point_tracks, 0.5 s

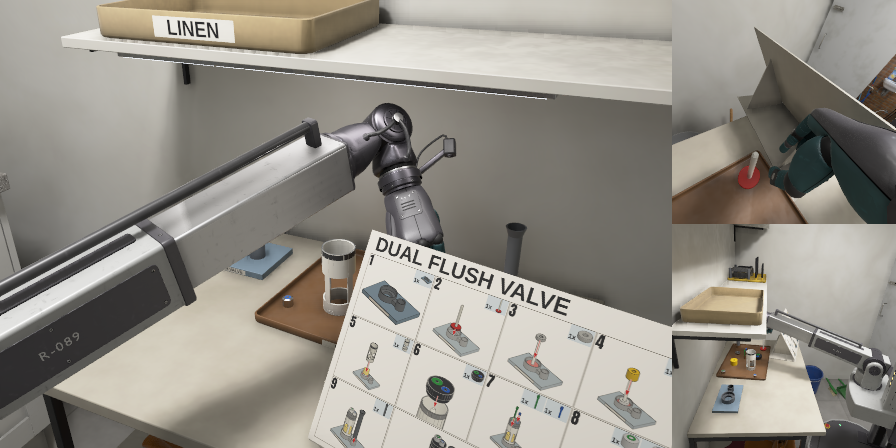R 156 74 947, 34 84 41, 0 44 -90, 9, tips 15 28 122, 15 67 123, 6 36 87, -9 32 78, -18 32 70. Base. Camera 661, -1 -90 -44
0: (416.7, 203.6, 0.898)
1: (438.9, 268.2, 0.961)
2: (441.9, 278.3, 0.934)
3: (0.015, 0.028, 0.122)
4: (0.015, 0.067, 0.123)
5: (0.006, 0.036, 0.087)
6: (-0.009, 0.032, 0.078)
7: (-0.018, 0.032, 0.070)
base: (0.000, 0.000, 0.000)

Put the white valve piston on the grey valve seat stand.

0: (443.2, 227.5, 0.905)
1: (463.5, 289.9, 0.968)
2: (467.1, 300.6, 0.942)
3: (0.015, 0.029, 0.122)
4: (0.014, 0.068, 0.123)
5: (0.007, 0.036, 0.087)
6: (-0.009, 0.031, 0.077)
